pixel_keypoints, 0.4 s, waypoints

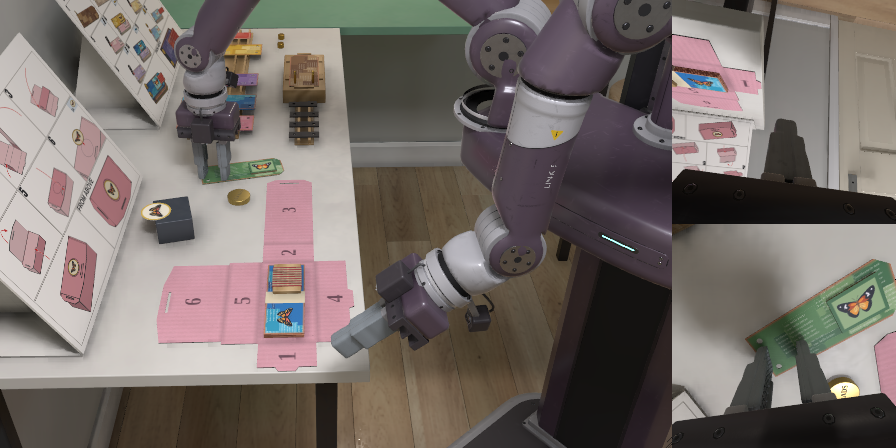R -209 -92 1328, 0 81 59, 99 8 -11, 28. L 12 137 895, -77 54 33, 4 56 -83, 0. Base. Camera 726, 1 -81 -59

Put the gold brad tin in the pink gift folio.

R371320496365413497392416497 L593595500
